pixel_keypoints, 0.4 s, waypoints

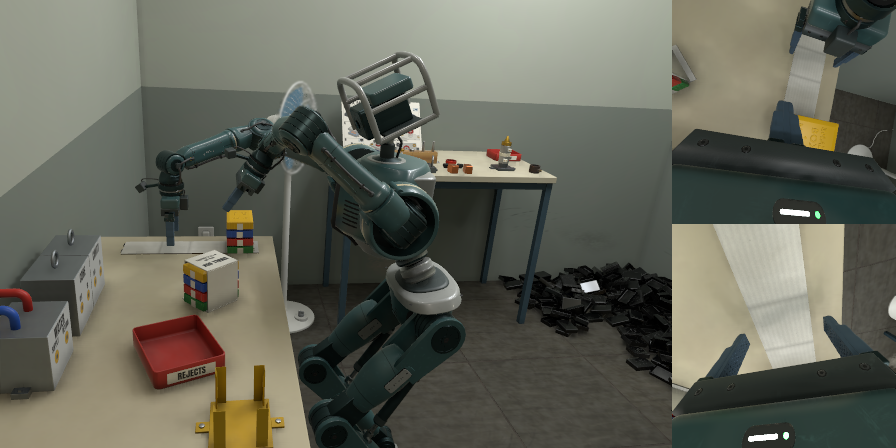R -465 28 1586, -7 94 34, -17 -35 92, 104. L -296 -48 1521, -60 77 19, -19 -37 91, 0. Base. Camera 641, 6 -94 -34

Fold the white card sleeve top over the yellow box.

R336454500 L425434487400471509395476505 B500500500
